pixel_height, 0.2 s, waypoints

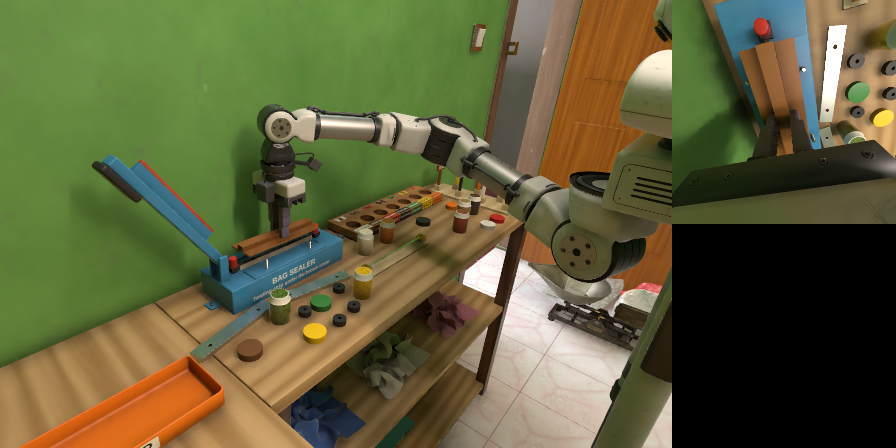R -105 386 792, 0 100 1, 74 1 -67, 18. Base. Camera 495, 2 42 91, 100 -4 0

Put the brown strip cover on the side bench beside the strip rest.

R293221128500500500497 B500500500
